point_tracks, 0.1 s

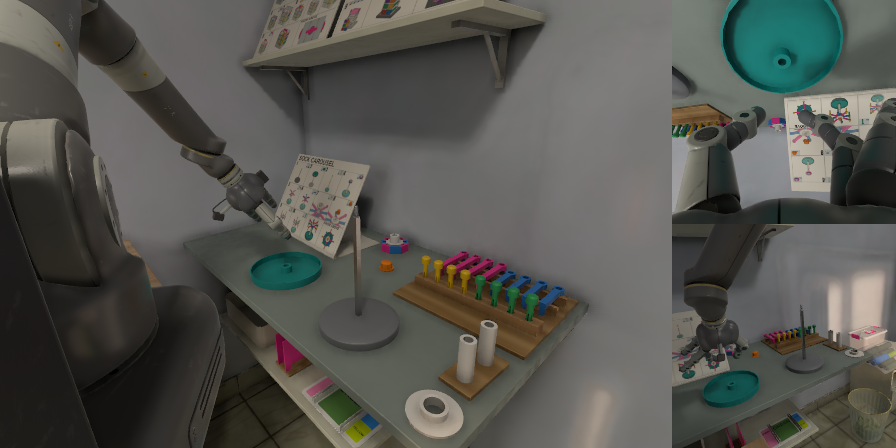R -151 9 934, 55 66 52, -42 -32 85, 44, tips 0 -37 175, 30 124 158, 0 30 177, -30 124 158. Base. Camera 444, -4 -94 -33
0: (248.9, 195.1, 0.872)
1: (282.3, 230.3, 0.907)
2: (275.7, 222.6, 0.961)
3: (0.000, -0.037, 0.175)
4: (0.030, 0.124, 0.158)
5: (0.000, 0.030, 0.177)
6: (-0.030, 0.124, 0.158)
base: (0.000, 0.000, 0.000)

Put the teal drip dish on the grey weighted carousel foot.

0: (249.4, 196.3, 0.873)
1: (283.0, 231.5, 0.907)
2: (276.0, 223.5, 0.963)
3: (0.000, -0.036, 0.176)
4: (0.030, 0.125, 0.158)
5: (0.000, 0.034, 0.178)
6: (-0.030, 0.125, 0.158)
